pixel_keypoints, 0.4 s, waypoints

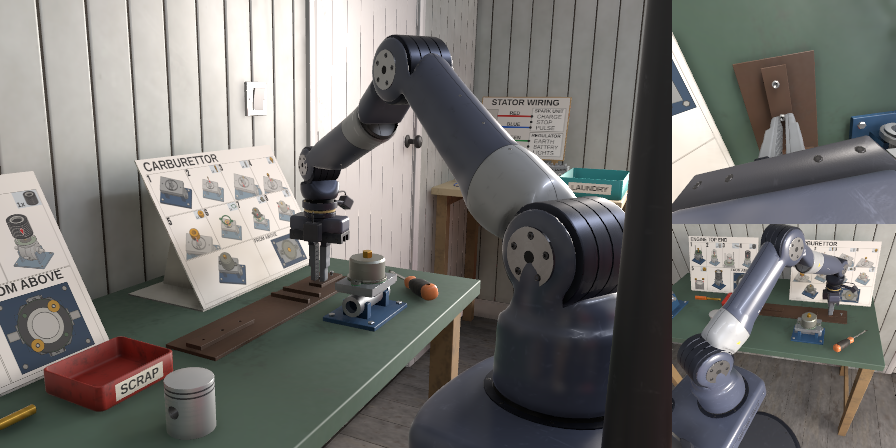R -33 102 1222, -1 98 21, 93 9 -36, 8. Base. Camera 382, 0 -98 -21

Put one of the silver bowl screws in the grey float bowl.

R483481498478567497487569500 B501500500
